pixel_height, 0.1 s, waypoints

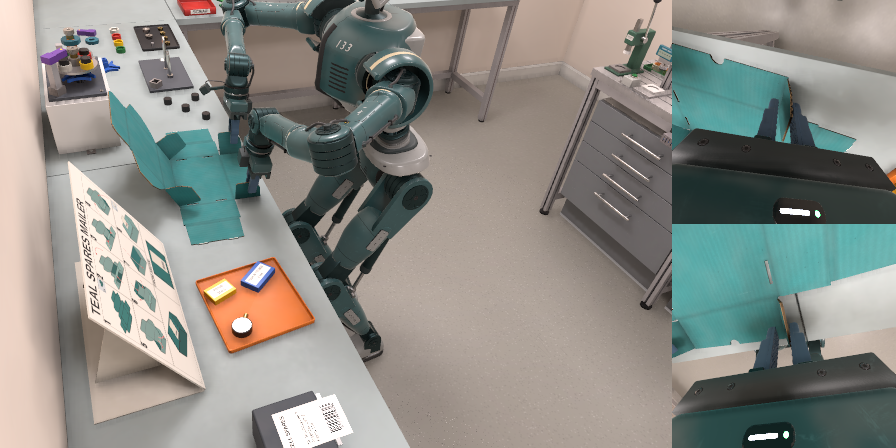R -228 867 1398, -7 98 -21, -33 17 93, 17. L -151 868 1177, -18 98 11, 32 16 -93, 17. Base. Camera 915, 5 64 77, 100 -8 0

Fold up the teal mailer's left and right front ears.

R232140038500500500497 L250186038501499499498 B500500500
